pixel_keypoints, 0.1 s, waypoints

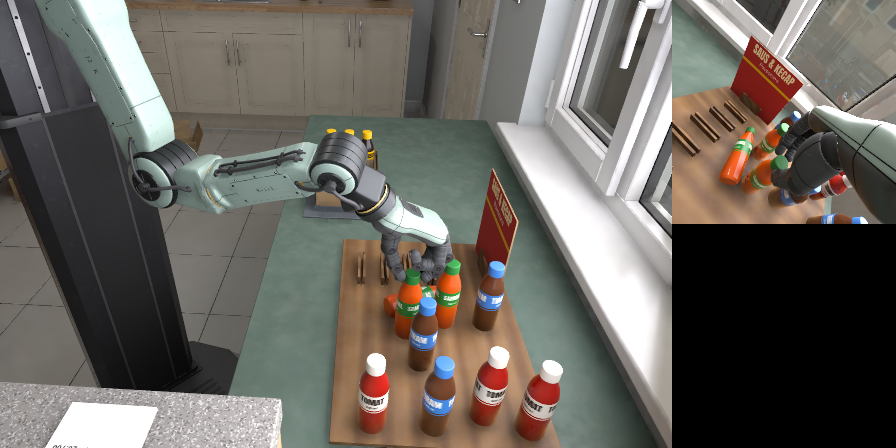R 131 81 834, 4 83 56, 99 -12 11, 22, tips 19 36 149, 30 77 150, 9 77 150, -13 48 80. Base. Camera 1467, 1 -83 -55

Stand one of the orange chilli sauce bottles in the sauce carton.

R577484503567571504581569501t500500499i500495500m500495500r500500500 B501500500
